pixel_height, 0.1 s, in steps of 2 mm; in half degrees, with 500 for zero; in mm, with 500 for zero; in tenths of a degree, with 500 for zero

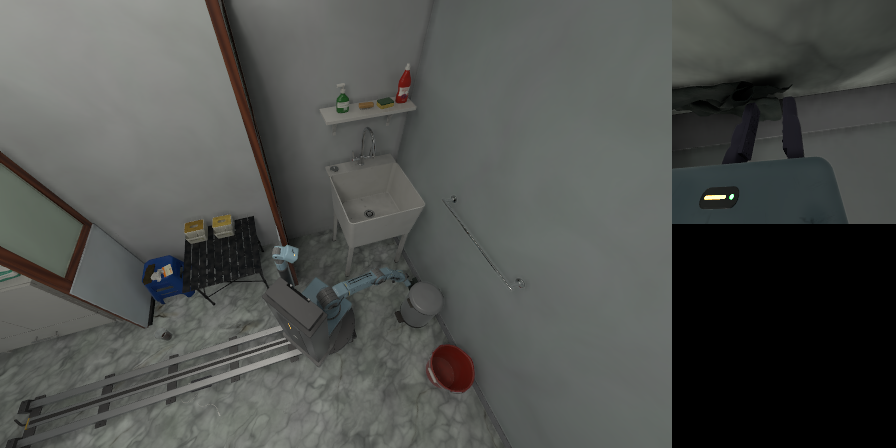R 606 2020 924, 53 81 25, -42 -1 91, 29. Base. Camera 2057, 0 80 60, 100 0 0

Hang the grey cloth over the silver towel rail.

R405278017500500500500 B500500500
